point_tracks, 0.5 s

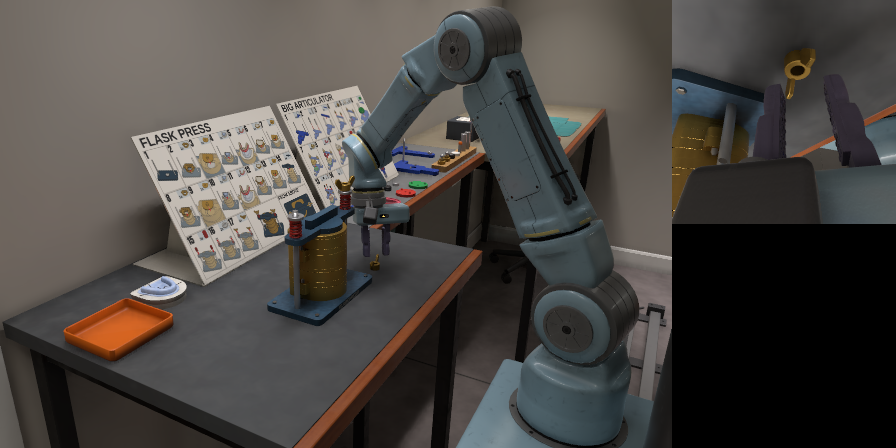R 66 51 1122, 3 98 19, 98 -7 20, 27. Camera 483, 0 -94 -35
0: (367.0, 188.3, 1.100)
1: (356.7, 250.0, 1.117)
2: (380.0, 248.1, 1.126)

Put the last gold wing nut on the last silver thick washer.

0: (367.4, 200.7, 1.109)
1: (364.0, 261.2, 1.129)
2: (373.9, 260.3, 1.133)
